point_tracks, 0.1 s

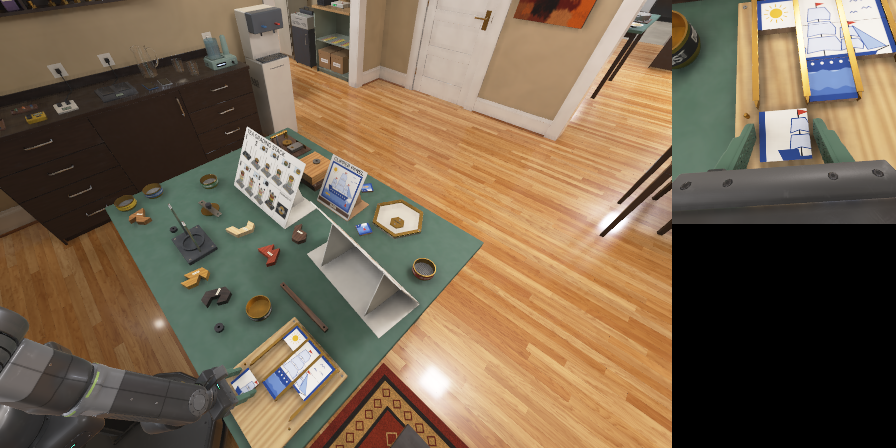R -258 444 785, 44 23 87, 69 53 -49, 66. Base. Camera 1728, -1 -68 -73
0: (207.0, 394.4, 0.681)
1: (235.0, 369.4, 0.806)
2: (251.2, 394.2, 0.764)
base: (0.000, 0.000, 0.000)

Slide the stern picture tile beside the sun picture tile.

0: (201.9, 396.9, 0.671)
1: (231.1, 371.2, 0.797)
2: (247.3, 396.4, 0.754)
